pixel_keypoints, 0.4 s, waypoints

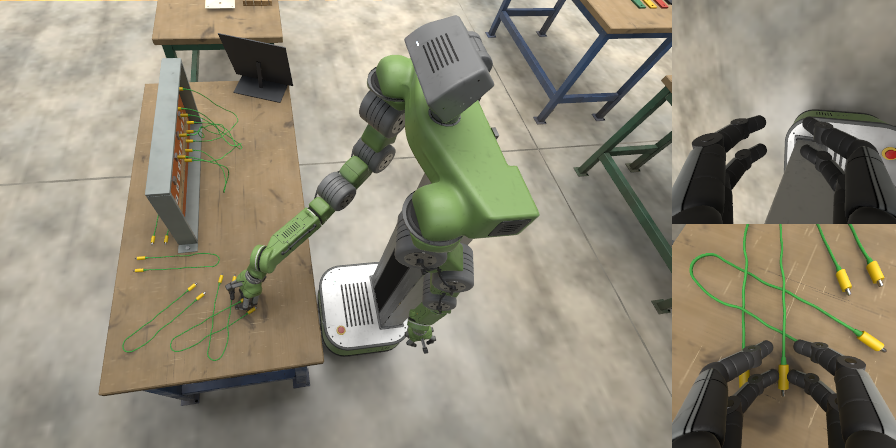R -335 265 1259, -46 63 62, -53 -76 38, 22, tips 18 -19 146, 18 19 146, -18 11 143, -18 -14 145. L 358 490 1534, 21 55 81, -97 21 10, 40, tips 18 28 147, 18 -28 147, -18 -28 147, -18 28 147. Base. Camera 2112, 8 -49 -87

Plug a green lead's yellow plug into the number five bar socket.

R421562507419604503408592499t500500500i500500500m500496498r500504498 L582657500575672500591668500t500500500i500500500m500500500r500500500 B500500500
